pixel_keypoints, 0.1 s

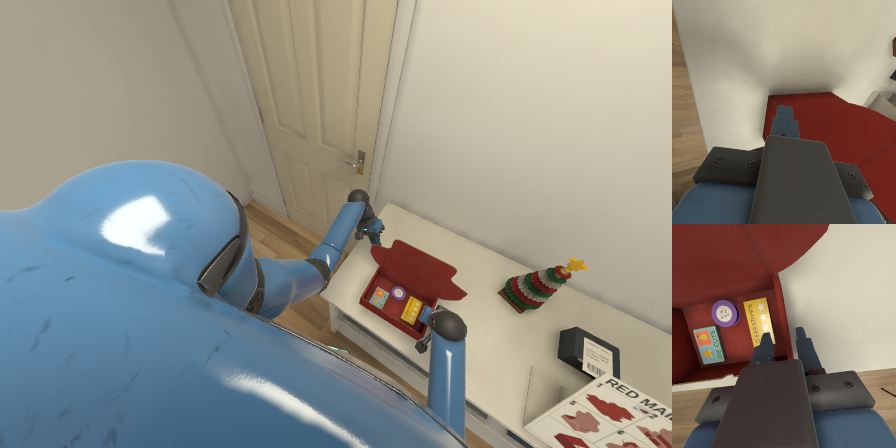R 323 322 760, 21 30 93, 83 44 -33, 34. L 166 86 898, 39 76 51, 74 7 -67, 0. Base. Camera 912, 0 -60 -80

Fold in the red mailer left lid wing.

R600644514586633512601645512 L531496499 B500500500
